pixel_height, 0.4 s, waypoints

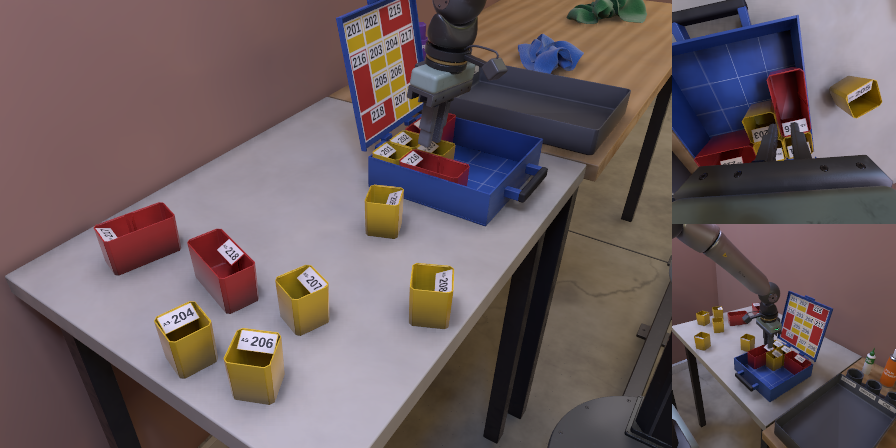R 141 438 875, -13 99 0, -68 -9 -73, 18. Camera 540, -2 57 82, 100 3 0

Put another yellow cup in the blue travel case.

R388165102480547529500
